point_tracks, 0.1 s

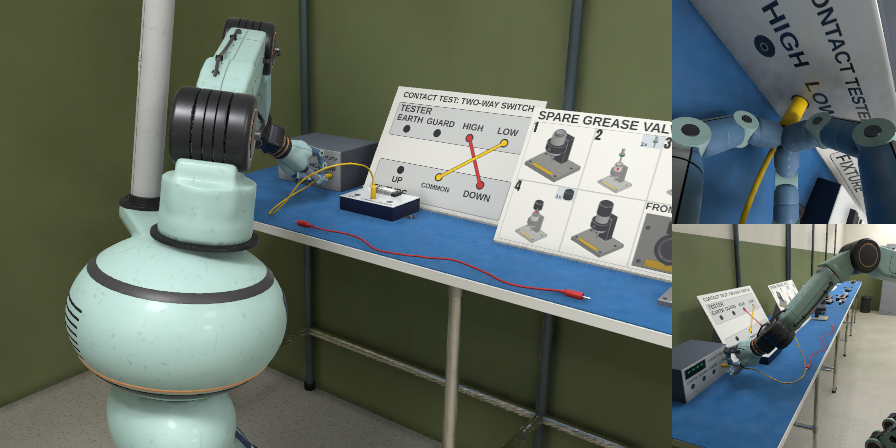R -36 -122 1929, 62 42 66, 78 -33 -53, 0, tips 0 -9 134, 5 3 132, -7 6 135. Base. Camera 513, 0 -95 -30
0: (290.4, 153.9, 1.849)
1: (317.9, 177.5, 1.934)
2: (324.0, 174.7, 1.923)
3: (0.000, -0.009, 0.134)
4: (0.005, 0.003, 0.132)
5: (-0.007, 0.006, 0.135)
base: (0.000, 0.000, 0.000)

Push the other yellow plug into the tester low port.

0: (289.8, 153.6, 1.847)
1: (317.4, 177.3, 1.932)
2: (323.3, 174.5, 1.922)
3: (0.000, -0.005, 0.130)
4: (0.002, 0.002, 0.129)
5: (0.000, 0.000, 0.128)
